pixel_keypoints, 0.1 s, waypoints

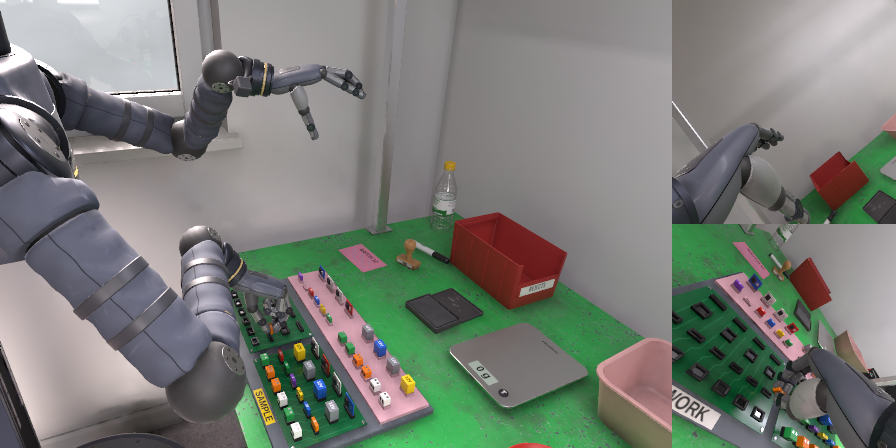R -130 202 936, 10 96 27, 91 -20 36, 1, tips 15 39 124, 24 55 125, 6 55 125, -10 42 57, -22 41 51. L 1 -212 906, 63 62 47, -75 64 16, 96, tips 15 12 123, 21 -106 124, 4 -106 125, -13 -107 122, -28 -104 102. Base. Camera 1421, 3 -89 -46

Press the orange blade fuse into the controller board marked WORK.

R426567500431652502438649500t501512496i498494498m499494497r500501499l501500500 L458263500
